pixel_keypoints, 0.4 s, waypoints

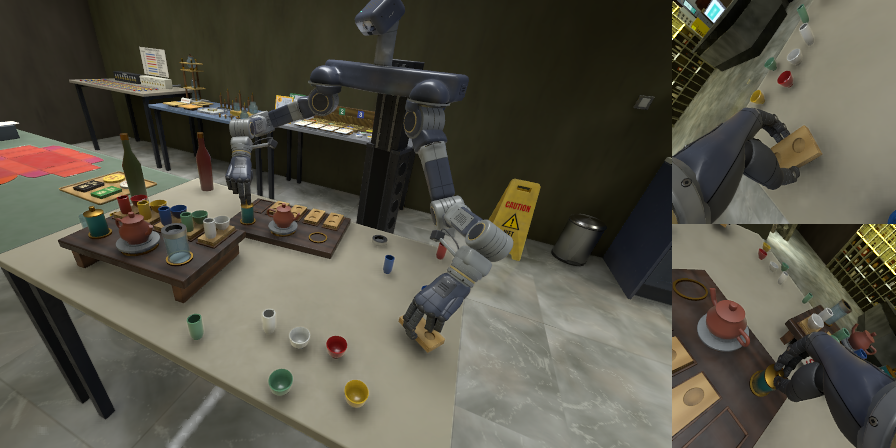R -299 -82 1011, -6 89 46, 11 46 -88, 5, tips 16 37 124, 24 58 126, 7 56 125, -10 43 56, -22 42 51. L 191 229 676, -9 87 49, 84 -19 50, 45, tips 15 -15 124, 24 -75 125, 7 -75 126, -10 -42 56, -22 -42 51. Base. Camera 560, 9 -87 -49

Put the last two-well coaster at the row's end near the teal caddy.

R407408498411457504410463492t500494500i500507500m500509500r500498503l501498503 L564535565563594552545602570t501485498i500507499m500508498r500501501l500500500 B500500500
